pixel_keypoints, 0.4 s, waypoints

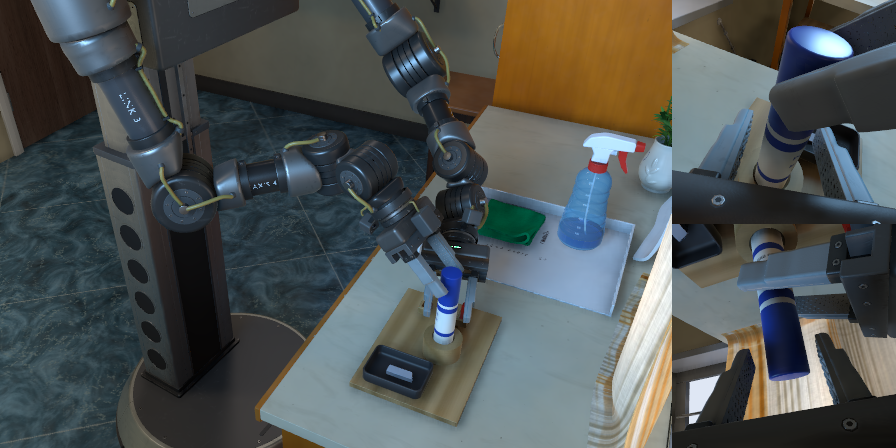R 172 84 1028, 60 79 10, 53 -49 70, 52. L 179 139 1061, -21 82 -54, -97 -13 18, 52. Base. Camera 827, 0 -82 -57

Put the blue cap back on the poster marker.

R545465485575588470606531499 L622484532580564537648579531 B500500500
